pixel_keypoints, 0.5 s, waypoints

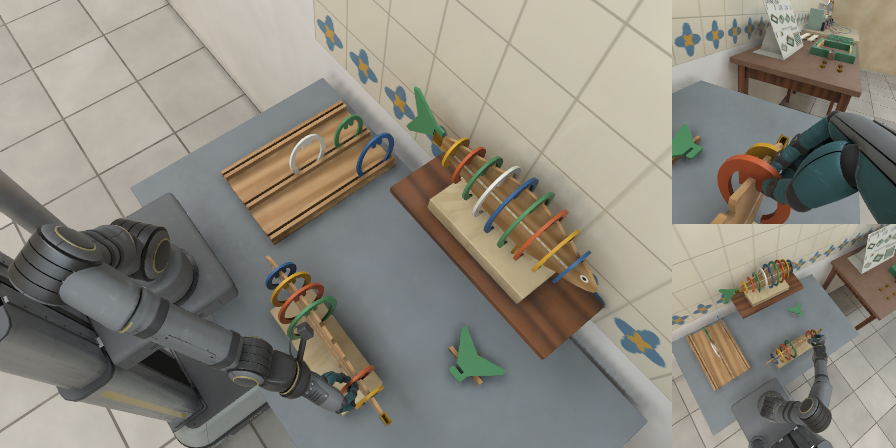R 25 293 903, 48 4 88, 59 73 -36, 2, tips 13 31 104, 17 46 105, 3 47 105. Base. Camera 1145, -1 -43 -90

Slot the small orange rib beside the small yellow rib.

R477764513510732509515743511t501506499i500496499m500498499 B500500500
